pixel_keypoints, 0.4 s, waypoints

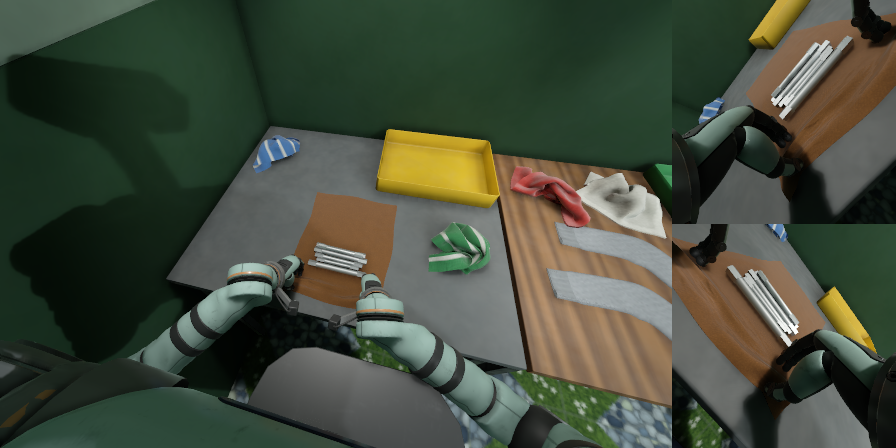R 74 178 595, 3 58 81, 11 -81 58, 27, tips 13 18 104, 18 59 105, 4 58 105. L -105 141 627, 2 59 81, -33 77 -55, 27, tips 13 -18 105, 17 -58 105, 4 -58 105. Base. Head 14 49. Camera 1381, -2 -58 -81

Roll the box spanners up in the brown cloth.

R535574509530615513531593502t500505500i500494500m500492500 L451543510457586514462569502t500493500i500508500m500508500 B500500500 E499500
